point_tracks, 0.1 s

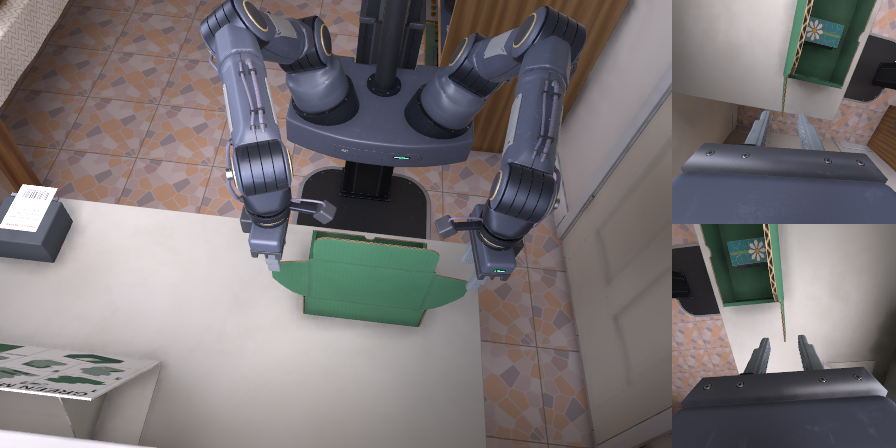R -100 48 926, 0 55 83, -11 83 -55, 40. L 229 80 926, -10 54 83, -1 -84 54, 40. Base. Camera 1790, 5 -57 -82
0: (268.8, 210.9, 0.826)
1: (278.7, 236.3, 0.942)
2: (272.9, 266.7, 0.910)
10: (495.1, 232.7, 0.826)
11: (467.9, 254.7, 0.942)
12: (473.1, 286.0, 0.909)
base: (0.000, 0.000, 0.000)

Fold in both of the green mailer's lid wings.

0: (271.9, 221.7, 0.850)
1: (280.9, 247.5, 0.964)
2: (276.1, 272.5, 0.936)
10: (487.1, 243.9, 0.848)
11: (461.8, 266.6, 0.962)
12: (465.7, 292.3, 0.935)
